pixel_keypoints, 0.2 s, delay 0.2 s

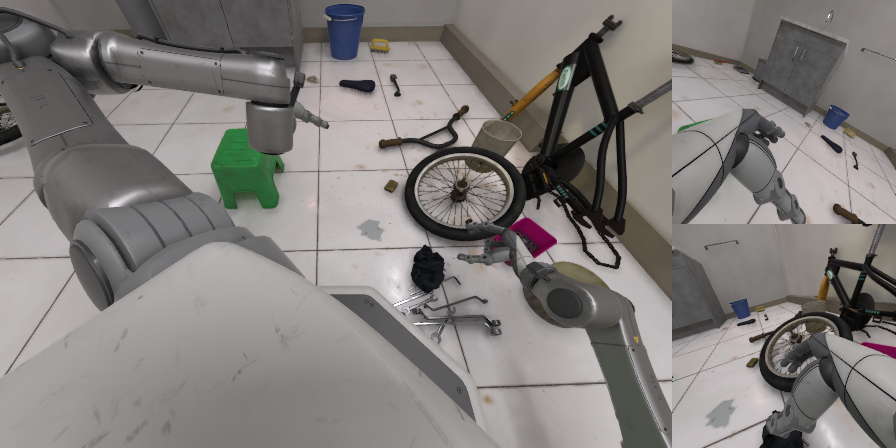R 348 49 593, -61 0 79, 53 -74 41, 75, tips 11 7 134, 25 99 136, 6 98 135, -11 43 71. L -73 -287 578, 56 -25 79, 75 56 -36, 104, tips 9 10 133, 25 -112 135, 7 -113 135, -11 -113 131. Camera 698, 0 -57 -82

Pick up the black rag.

R660556599607573586618530588t499496499i500501500m500501500r500500500 L434321501488347501455320501
